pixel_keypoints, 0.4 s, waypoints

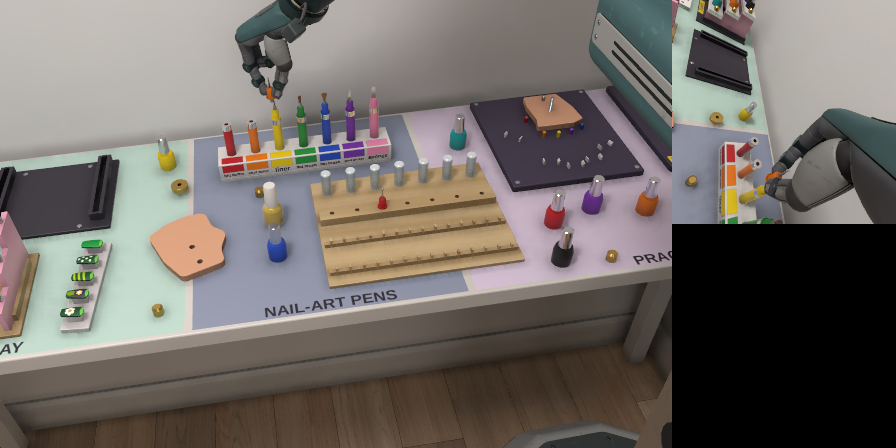R -94 -192 981, 5 73 68, -85 -33 42, 0, tips 15 36 124, 17 56 125, 6 45 63. Base. Camera 674, -5 -73 -68

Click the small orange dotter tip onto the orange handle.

R399189524417308522407302522t501511497i501490497m500500500 B500500500
